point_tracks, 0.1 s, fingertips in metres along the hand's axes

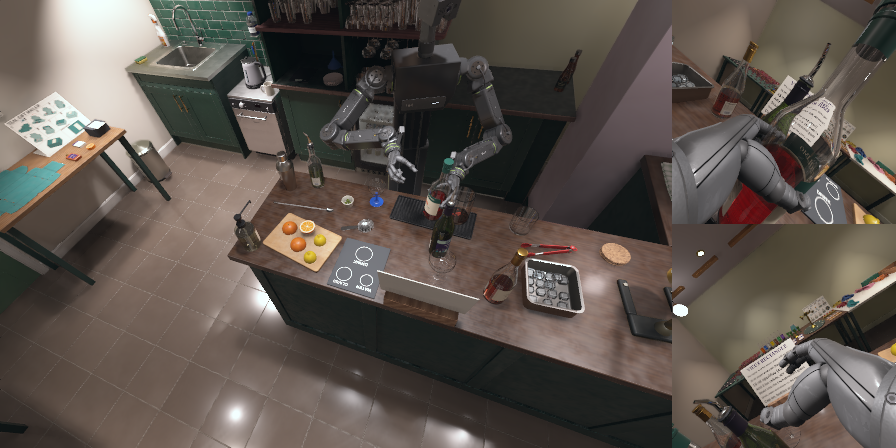R 260 -178 1130, 68 66 -33, -73 56 -39, 55, tips 13 6 104, 20 74 105, 5 73 105, -9 34 55, -18 33 50. L 388 -103 1208, -87 48 8, -36 -75 55, 71, tips 11 3 104, 16 -85 105, 3 -75 105, -11 -76 102, -23 -79 90. Base. Camera 1141, -10 -61 -79
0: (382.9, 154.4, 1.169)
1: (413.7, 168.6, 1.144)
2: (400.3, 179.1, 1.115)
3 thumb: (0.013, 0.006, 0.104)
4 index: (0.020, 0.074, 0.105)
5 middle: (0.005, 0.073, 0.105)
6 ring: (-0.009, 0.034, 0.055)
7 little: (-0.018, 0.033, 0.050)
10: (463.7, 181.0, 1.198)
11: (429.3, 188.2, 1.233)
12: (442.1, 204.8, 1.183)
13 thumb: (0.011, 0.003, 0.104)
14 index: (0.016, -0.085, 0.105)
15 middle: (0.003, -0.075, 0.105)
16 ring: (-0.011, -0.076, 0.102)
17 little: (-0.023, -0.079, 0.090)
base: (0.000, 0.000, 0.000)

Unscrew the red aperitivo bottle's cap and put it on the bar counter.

0: (391.8, 141.1, 1.168)
1: (423.9, 152.9, 1.137)
2: (411.2, 163.1, 1.106)
3 thumb: (0.013, 0.005, 0.104)
4 index: (0.020, 0.073, 0.105)
5 middle: (0.005, 0.074, 0.105)
6 ring: (-0.009, 0.034, 0.056)
7 little: (-0.018, 0.033, 0.049)
10: (451.8, 179.2, 1.212)
11: (418.8, 186.6, 1.244)
12: (428.2, 200.4, 1.202)
13 thumb: (0.018, -0.055, 0.094)
14 index: (0.016, -0.050, 0.106)
15 middle: (0.004, -0.055, 0.101)
16 ring: (-0.010, -0.069, 0.102)
